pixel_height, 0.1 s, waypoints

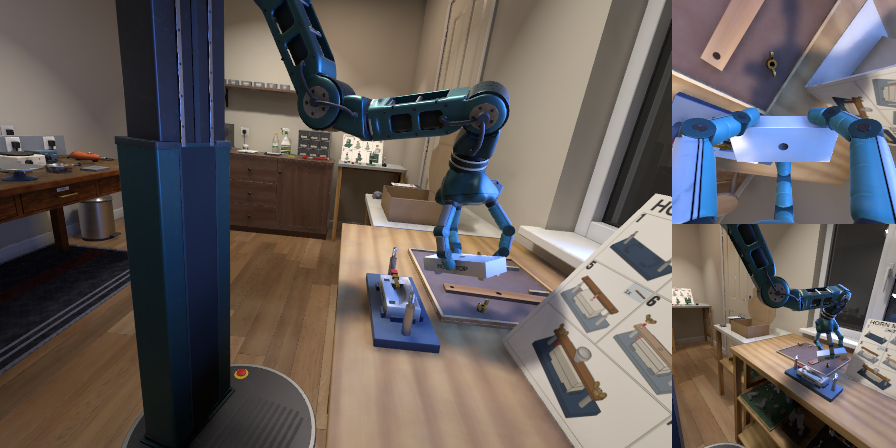R 244 191 505, 12 95 -29, 2 -29 -96, 69, tips 0 -40 152, 34 20 152, -42 24 153. Base. Camera 309, 3 29 96, 100 -9 0

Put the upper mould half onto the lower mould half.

R438255119520545507485t500504499i494496499m514492497 B500500500
